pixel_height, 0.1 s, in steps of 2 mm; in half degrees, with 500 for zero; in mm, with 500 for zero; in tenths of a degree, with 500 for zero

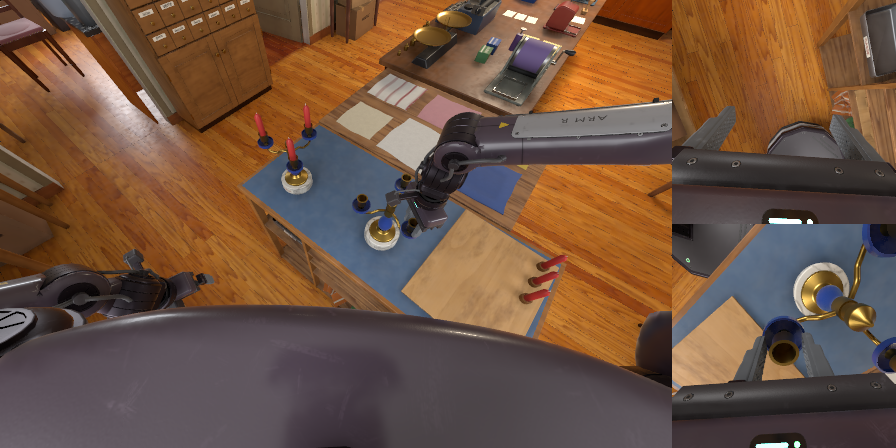R 204 561 307, 0 100 0, -26 0 97, 40. L -377 614 144, -16 95 26, 86 1 51, 110. Base. Camera 1537, 0 88 48, 100 0 0

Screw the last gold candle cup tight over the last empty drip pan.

R412224488500449500485 L185291462 B500500500
